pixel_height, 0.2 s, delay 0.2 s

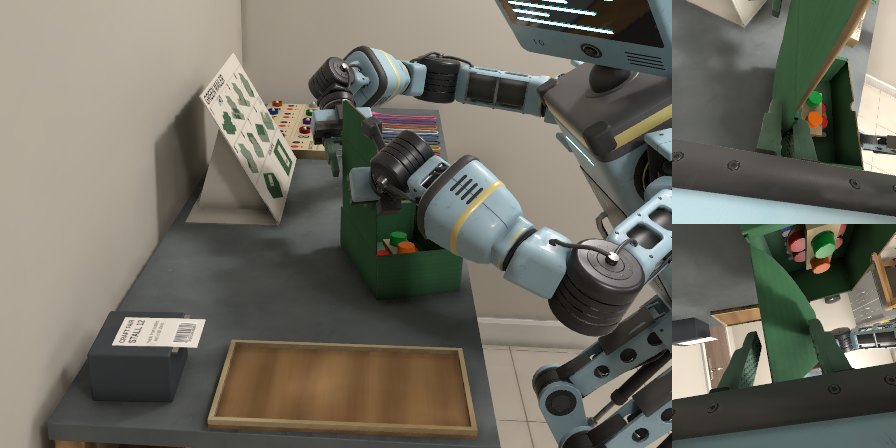R 38 496 1447, 19 58 -79, 98 -2 22, 52. L 71 496 1286, -14 58 80, 98 -3 20, 7. Base. Camera 665, 1 39 92, 100 -2 0

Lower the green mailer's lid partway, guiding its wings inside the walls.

R351167169500501500469 L373199169500500500494 B500500500
